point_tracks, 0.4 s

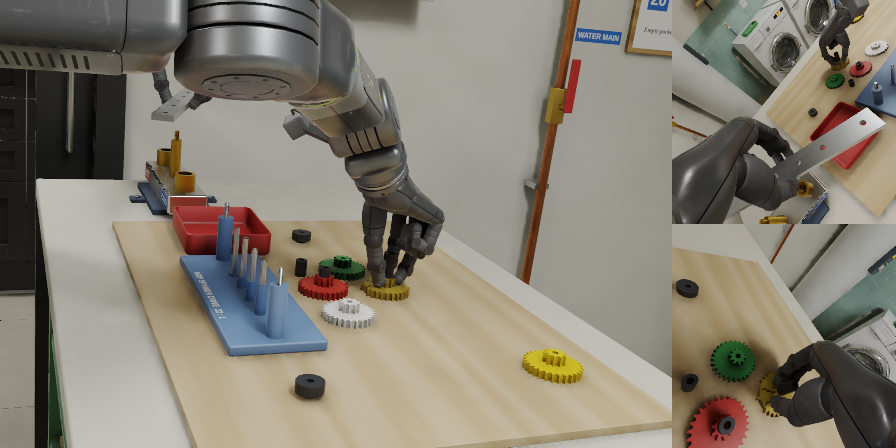R 59 59 983, -11 95 28, 63 -15 76, 10, tips 15 36 124, 24 60 125, 6 61 125, -10 42 56, -22 42 51. L -214 -176 1152, -10 96 28, -99 -10 -4, 23, tips 15 -28 124, 24 -65 126, 6 -66 125, -10 -43 56, -22 -42 51. Base. Camera 355, 10 -96 -28
0: (397.9, 174.6, 0.949)
1: (377.3, 275.5, 0.972)
2: (392.0, 270.6, 0.994)
3: (0.015, 0.036, 0.124)
4: (0.024, 0.060, 0.125)
5: (0.006, 0.061, 0.125)
6: (-0.010, 0.042, 0.056)
7: (-0.022, 0.042, 0.051)
10: (185.6, 7.5, 1.118)
11: (165.5, 94.8, 1.151)
12: (196.3, 98.0, 1.153)
13: (0.015, -0.028, 0.124)
14: (0.024, -0.065, 0.126)
15: (0.006, -0.066, 0.125)
16: (-0.010, -0.043, 0.056)
17: (-0.022, -0.042, 0.051)
base: (0.000, 0.000, 0.000)

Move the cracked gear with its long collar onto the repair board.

0: (397.8, 174.8, 0.949)
1: (376.8, 275.9, 0.971)
2: (392.4, 270.6, 0.995)
3: (0.015, 0.035, 0.124)
4: (0.024, 0.062, 0.125)
5: (0.006, 0.062, 0.125)
7: (-0.021, 0.041, 0.051)
10: (185.7, 7.2, 1.118)
11: (171.0, 95.1, 1.151)
12: (191.0, 97.1, 1.152)
13: (0.017, -0.048, 0.118)
14: (0.022, -0.053, 0.122)
15: (0.006, -0.057, 0.121)
16: (-0.011, -0.044, 0.056)
